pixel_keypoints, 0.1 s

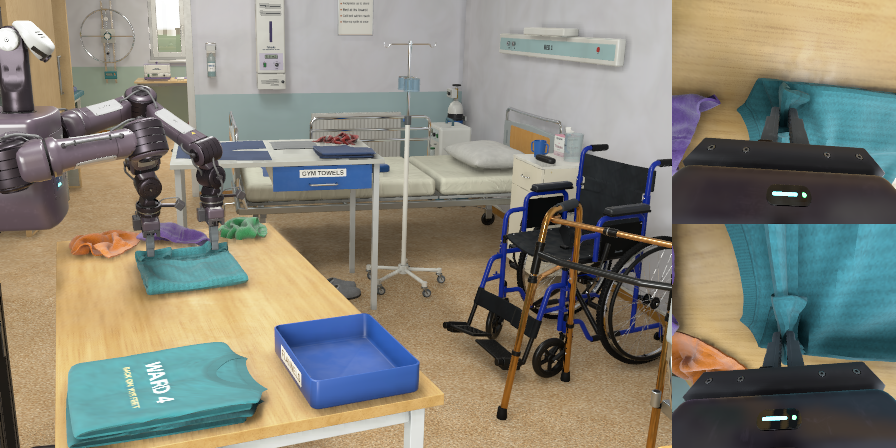R -534 78 2119, -8 89 45, 34 44 -83, 7. L -362 61 2185, 0 96 27, 35 25 -90, 13. Base. Camera 1530, 0 -96 -27

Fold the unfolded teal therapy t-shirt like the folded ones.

R313483500313531507317547492 L376471500380534491376524508 B500500500
